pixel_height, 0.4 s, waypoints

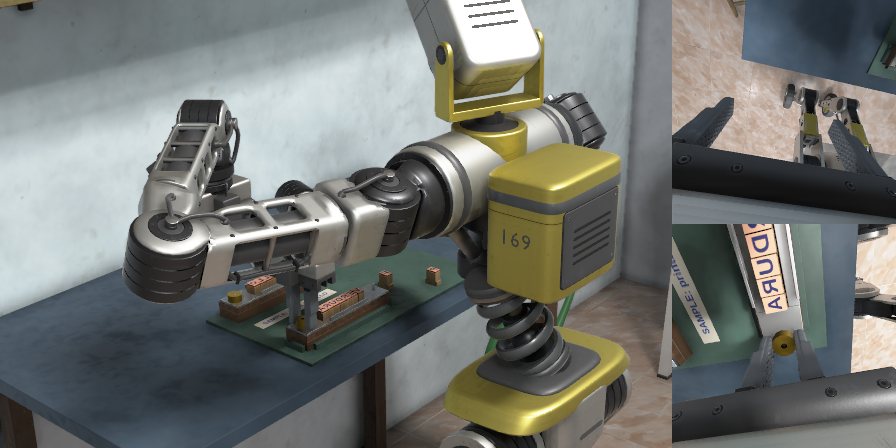R -82 838 1690, 0 100 0, 77 1 -64, 24. L -186 623 1419, 0 100 0, 68 0 74, 110. Base. Camera 895, -1 37 93, 100 3 0

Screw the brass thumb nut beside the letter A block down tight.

R302317057500406499515 L215266273 B499500500
